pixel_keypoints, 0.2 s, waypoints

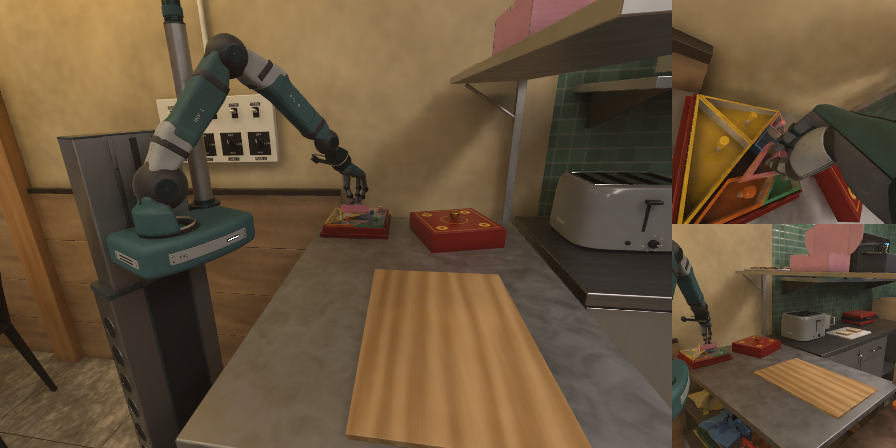R 65 -87 1201, 6 94 34, 80 -25 55, 7, tips 15 35 124, 21 56 126, 4 56 125. Base. Camera 431, -4 -95 -32

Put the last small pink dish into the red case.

R516409511516461514520460509t501511497i499492497m501497498 B500500500
